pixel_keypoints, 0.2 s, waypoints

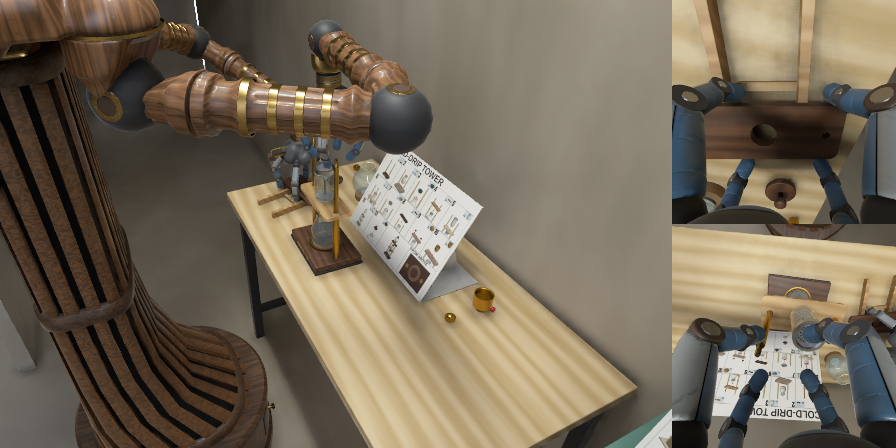R -9 -183 1256, 4 80 60, 26 -58 77, 71, tips 0 -45 179, 45 0 179, 0 45 178, -45 0 179. L -123 -136 1730, -1 82 58, -99 -9 12, 132, tips 0 76 179, 76 0 179, 0 -76 179, -75 0 179. Base. Camera 1642, 0 -82 -58

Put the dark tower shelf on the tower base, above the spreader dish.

R501337466503418465507388473t500500500i501500500m500500500r500500500 L463395500443438500488444499t500500500i500500500m500500500r500500500
